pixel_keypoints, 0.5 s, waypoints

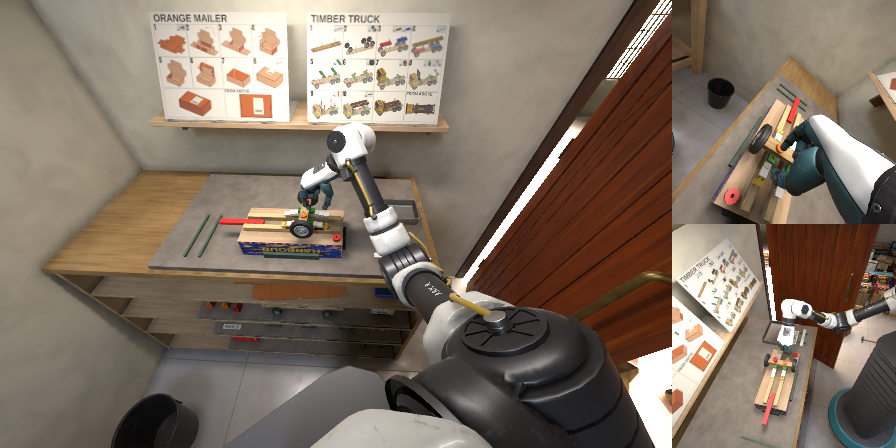R -56 -52 702, 0 70 71, -100 -4 3, 17, tips 15 24 124, 15 70 126, 6 43 74, -10 41 66, -21 39 59. Base. Head -33 46. Camera 689, 0 -69 -72

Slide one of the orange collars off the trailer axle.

R461426548470476543461475542t500500500i500499500m500500500r500500500l500500500 B500500500
